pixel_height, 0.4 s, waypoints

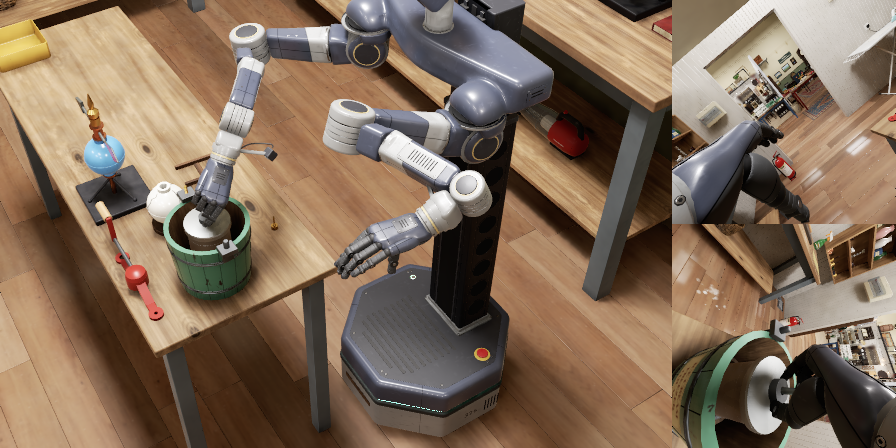R -333 1406 1445, -46 89 -2, 3 0 -100, 18, tips 15 23 124, 15 67 125, 7 45 63, -10 43 56, -22 42 51. L 30 1205 1096, -44 88 -16, 83 47 32, 96, tips 15 12 123, 21 -106 124, 4 -106 125, -13 -107 122, -28 -104 102. Base. Camera 1606, -2 71 71, 100 2 0

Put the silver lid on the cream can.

R206216198500500500508t500493500i500508500m500500501r500499500l501499501 L366265401 B500500500
